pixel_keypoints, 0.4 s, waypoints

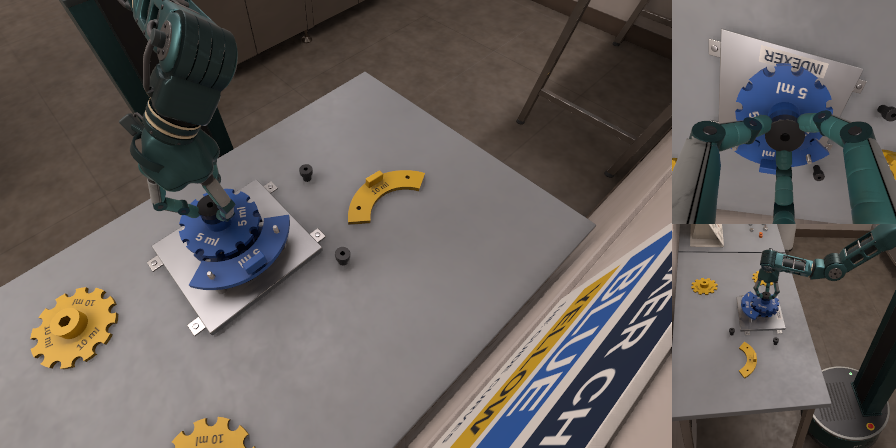R -198 -30 558, 4 52 85, 91 -38 19, 33, tips 0 -23 151, 22 13 151, -23 13 151. Base. Camera 575, -3 -53 -85

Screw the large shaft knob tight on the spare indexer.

R342390496355478498392463494t500497500i501500500m498501500 B500500500
